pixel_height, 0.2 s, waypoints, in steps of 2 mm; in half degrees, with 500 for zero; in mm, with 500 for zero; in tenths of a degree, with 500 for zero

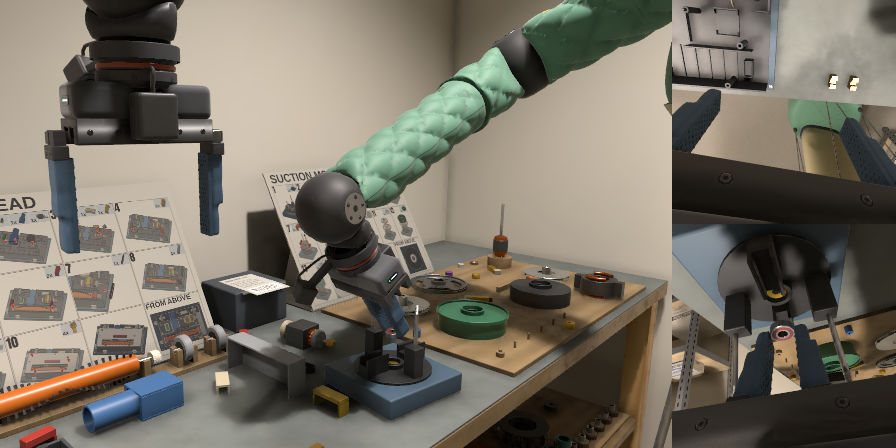R 83 287 776, 43 84 34, -62 0 78, 21. L -163 98 489, 0 100 0, 79 0 62, 110. Base. Camera 1204, 0 18 98, 100 -1 0

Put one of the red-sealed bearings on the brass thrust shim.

R391328455500500500479 L143228553500500500500
